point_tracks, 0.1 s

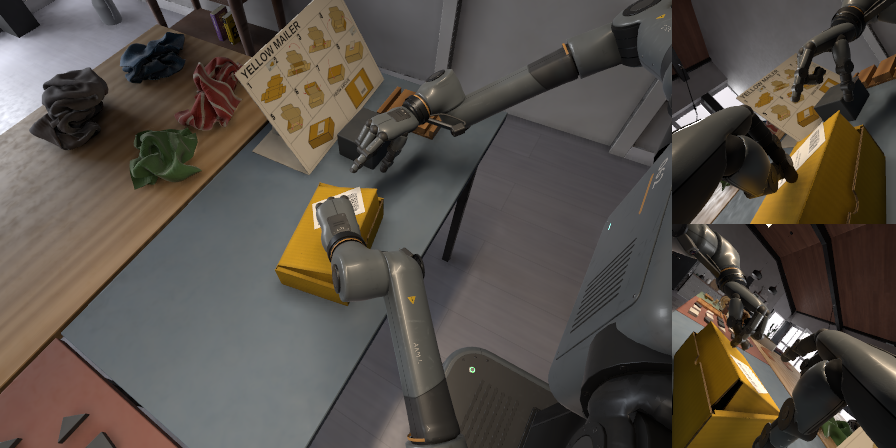R 71 -126 858, -47 73 49, -69 3 -72, 65, tips 17 -9 123, 29 101 125, 6 44 75, -13 40 67. L 8 -4 802, -6 12 99, 29 95 -9, 0, tips 11 -52 116, 22 -32 115, 6 -45 67, -13 -41 60. Base. Camera 794, -10 -55 -83
0: (398.9, 115.8, 0.800)
1: (380.3, 165.6, 0.889)
2: (355.1, 162.6, 0.828)
3: (0.017, -0.009, 0.123)
4: (0.029, 0.101, 0.125)
5: (0.006, 0.044, 0.075)
6: (-0.013, 0.040, 0.067)
10: (343.5, 212.4, 0.683)
11: (340.2, 225.6, 0.801)
12: (337.3, 216.1, 0.803)
13: (0.011, -0.052, 0.116)
14: (0.022, -0.032, 0.115)
15: (0.006, -0.045, 0.067)
16: (-0.013, -0.041, 0.060)
base: (0.000, 0.000, 0.000)

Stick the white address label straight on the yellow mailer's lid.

0: (399.0, 114.6, 0.808)
1: (382.6, 164.0, 0.899)
2: (358.1, 163.1, 0.838)
10: (343.7, 212.3, 0.683)
11: (340.4, 225.6, 0.801)
12: (337.4, 216.1, 0.802)
13: (0.014, -0.049, 0.119)
14: (0.023, -0.038, 0.118)
15: (0.006, -0.045, 0.064)
16: (-0.013, -0.042, 0.057)
